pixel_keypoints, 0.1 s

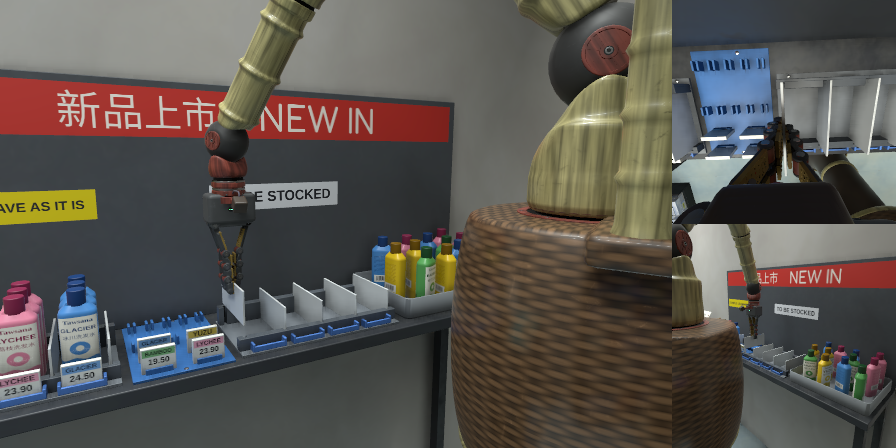R -208 117 893, 0 99 16, 87 -8 48, 3. Base. Camera 368, 0 -99 -16

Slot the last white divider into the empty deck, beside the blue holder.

R394499502392589503400587500 B500500500
